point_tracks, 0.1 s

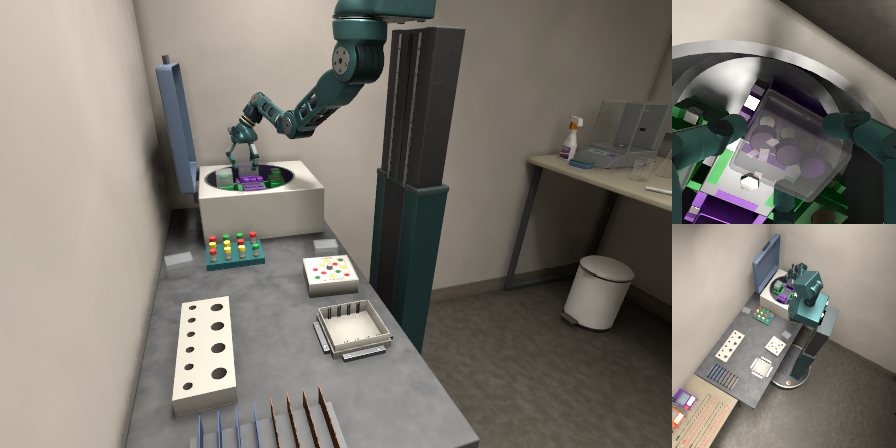R -353 -234 1441, -3 91 42, 95 -11 29, 68, tips 0 -41 152, 37 21 152, -36 21 152. Base. Camera 610, 3 -91 -42
0: (243.2, 133.2, 1.390)
1: (234.2, 164.6, 1.428)
2: (256.9, 163.2, 1.454)
3: (0.000, -0.041, 0.152)
4: (0.037, 0.021, 0.152)
5: (-0.036, 0.021, 0.152)
base: (0.000, 0.000, 0.000)

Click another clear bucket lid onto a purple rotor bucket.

0: (243.3, 133.3, 1.391)
1: (233.2, 164.7, 1.427)
2: (258.0, 163.2, 1.456)
3: (0.000, -0.046, 0.152)
4: (0.041, 0.023, 0.152)
5: (-0.040, 0.023, 0.152)
